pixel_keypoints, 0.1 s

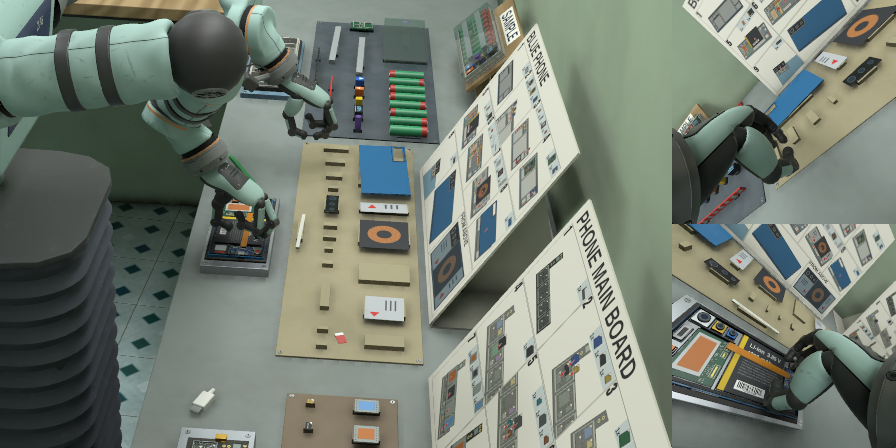R -130 16 1564, -8 85 53, 94 24 -25, 19, tips 14 17 90, 14 61 92, 5 37 62. L -42 -135 1788, -5 86 52, -100 -3 -5, 2, tips 15 -29 90, 15 -50 91, 5 -37 63. Base. Camera 853, 5 -86 -52

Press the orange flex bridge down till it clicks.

R410395507394498509419514504t500500500i500500500m500500500 L478267505469371505480371505t500500499i500500500m500500500 B500500500
